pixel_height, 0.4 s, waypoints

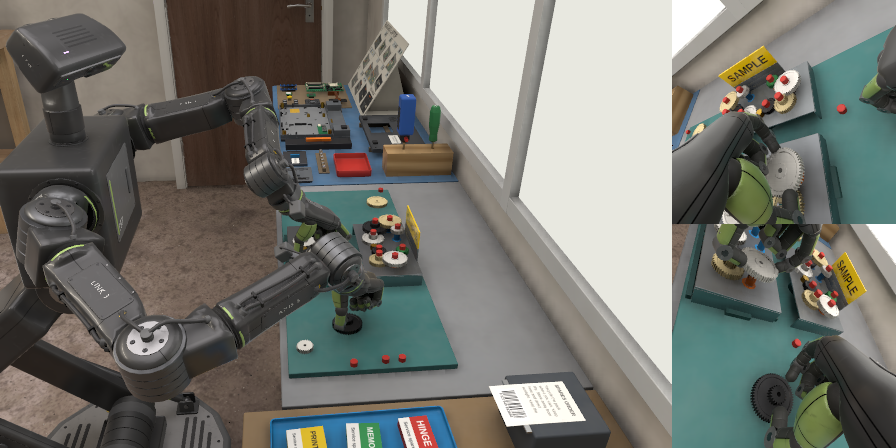R 36 685 864, -1 100 0, 41 0 91, 17, tips 17 24 106, 17 70 108, 6 43 74, -10 40 66, -21 39 59. L -19 648 1011, 0 100 0, -90 -1 -43, 28, tips 16 -18 107, 16 -76 108, 6 -45 63, -10 -43 56, -22 -42 51. Base. Camera 715, 1 49 87, 100 -2 0

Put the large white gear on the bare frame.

R348317031500500500499t500500500i500500500m500500499r500501500l500500500 L320256067500499500484t500495499i501506499m500501500r500500500l501501501 B500500500
